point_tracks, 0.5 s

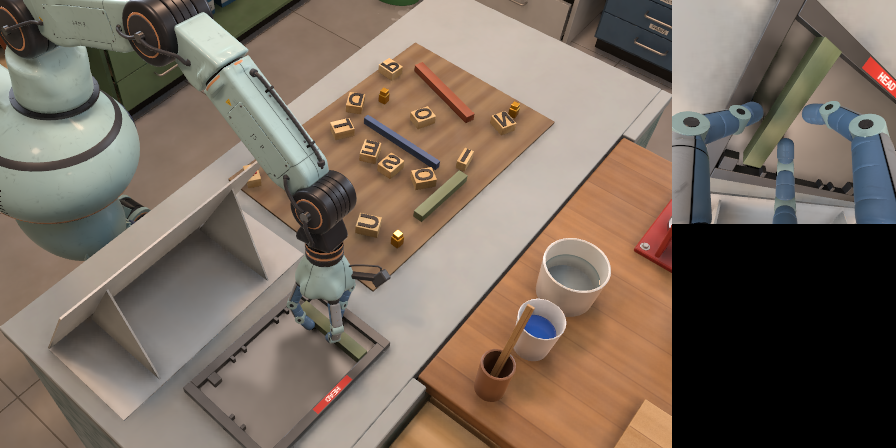R -17 166 1250, 0 79 62, -64 48 -61, 40, tips 0 -30 144, 23 15 145, -22 15 146. Base. Camera 1116, 1 -62 -79
0: (323.8, 268.5, 1.176)
1: (336.1, 312.7, 1.268)
2: (312.9, 332.7, 1.232)
3: (0.000, -0.030, 0.144)
4: (0.023, 0.015, 0.145)
5: (-0.022, 0.015, 0.146)
base: (0.000, 0.000, 0.000)

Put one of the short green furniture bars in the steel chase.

0: (323.8, 268.5, 1.177)
1: (336.0, 312.7, 1.268)
2: (313.0, 332.5, 1.233)
3: (0.000, -0.027, 0.148)
4: (0.024, 0.014, 0.146)
5: (-0.024, 0.015, 0.147)
